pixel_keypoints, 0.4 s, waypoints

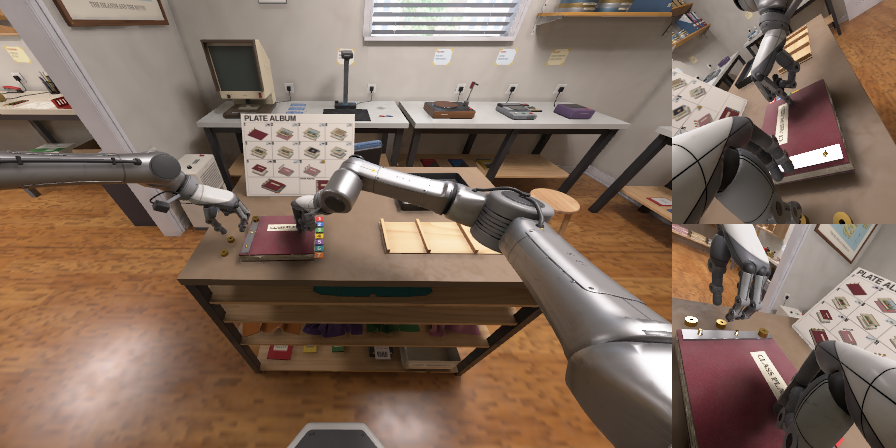R -107 18 686, -19 73 66, -63 -60 49, 0, tips 22 48 87, 18 54 135, 7 47 80, -11 44 72. L -305 12 658, -1 74 67, -91 27 -31, 32, tips 15 -26 134, 26 -75 136, 7 -74 135, -11 -43 71. Base. Head 0 42. Camera 516, 0 -74 -67

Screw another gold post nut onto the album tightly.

R468463510466513508463507508t500500501i498508502m499500499r500500500 L371472476380528472394516485t500500500i500499500m500500500r500500500 B500500500 E501500
